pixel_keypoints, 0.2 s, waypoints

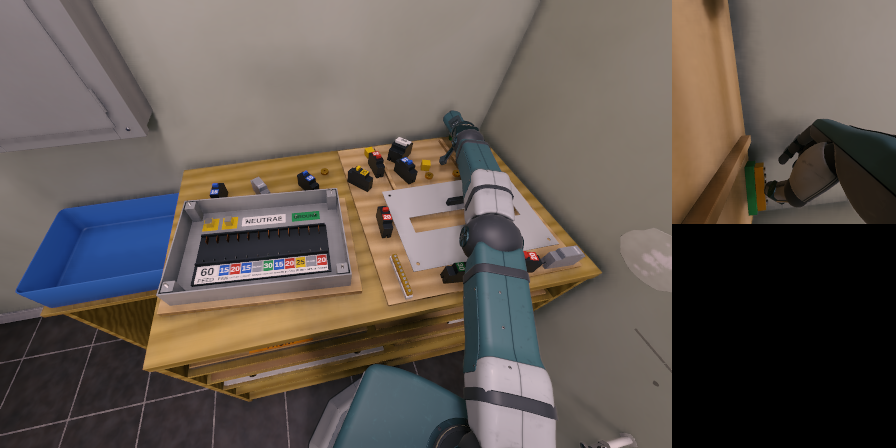R 422 -332 936, 56 -8 83, -39 -91 18, 17, tips 15 25 125, 16 69 125, 6 44 74. Base. Head 29 53. Camera 597, 0 -61 -79

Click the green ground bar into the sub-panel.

R612344500623365499616348501t500499499i500500500m500500500 B500500500
